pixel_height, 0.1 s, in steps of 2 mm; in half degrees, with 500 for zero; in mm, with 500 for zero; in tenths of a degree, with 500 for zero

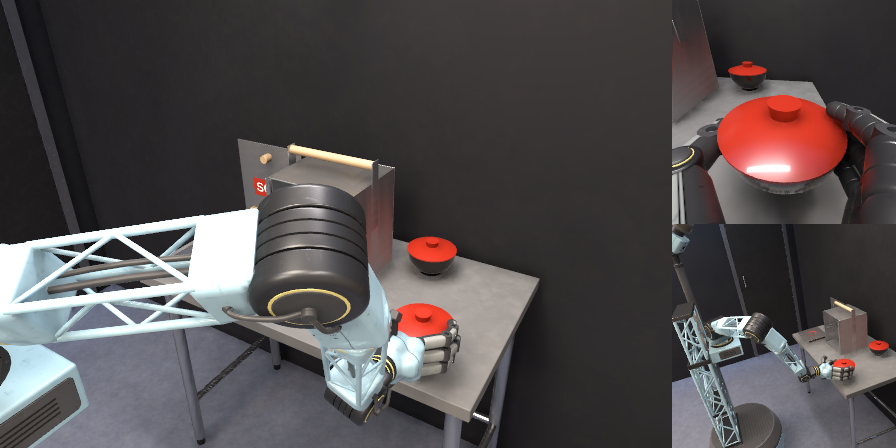R 165 729 895, 54 18 82, 84 0 -55, 123, tips 0 -74 176, 30 58 178, 0 72 177, -30 62 178. Base. Camera 1561, -1 46 89, 100 2 0

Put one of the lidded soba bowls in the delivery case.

R399316421500500500485t500516502i500500500m500482501r500493500
